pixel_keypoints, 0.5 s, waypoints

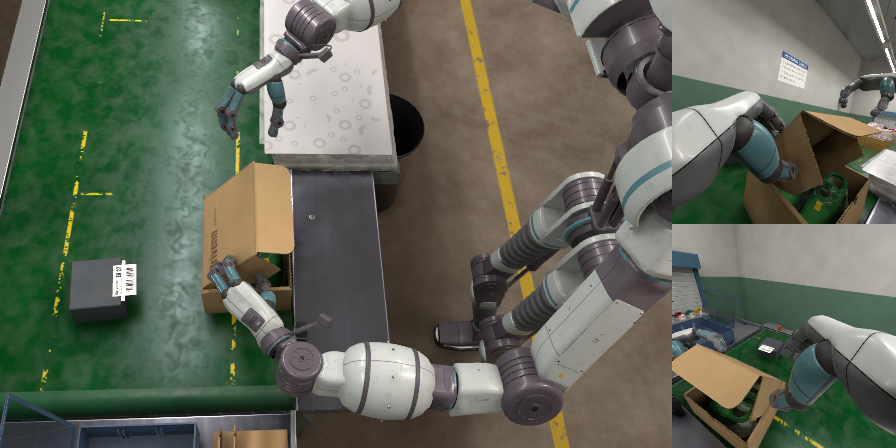R -178 -204 1486, -12 89 45, -91 8 -40, 68, tips 21 14 153, 30 102 154, 6 103 155. L -192 101 1437, -20 -48 85, 78 45 44, 55, tips 21 -21 154, 30 -96 155, 6 -97 155. Base. Camera 1480, 8 -51 -85

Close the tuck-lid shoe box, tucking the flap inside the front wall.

R425322441448389460403395473t501497500i500502500m500502500 L412619500424582501392558500t500501499i501502500m500500500 B500500500
